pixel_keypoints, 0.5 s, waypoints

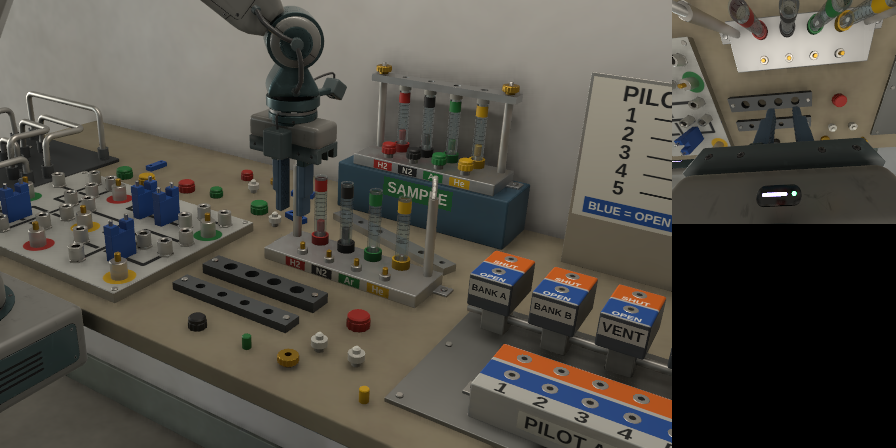R -59 -28 1022, -2 91 41, 84 24 -49, 24. Base. Camera 1369, 3 -92 -40

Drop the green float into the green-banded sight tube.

R409474380399601387426617385 B500500500
